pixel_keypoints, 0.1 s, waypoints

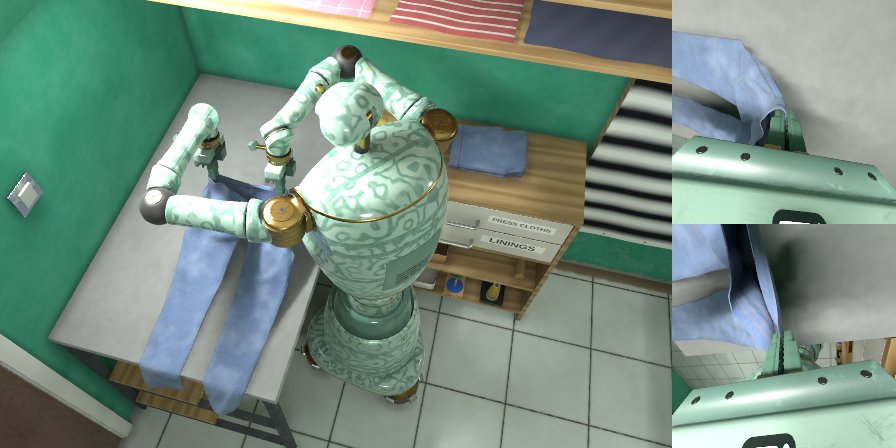R -161 -100 1613, -3 67 74, 26 -71 65, 3. L -365 -148 1651, -3 67 74, 27 -71 65, 2. Base. Camera 1501, -2 -54 -84

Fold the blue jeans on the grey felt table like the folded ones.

R444401510446447513448442509 L375379510383420511380427511 B500500500
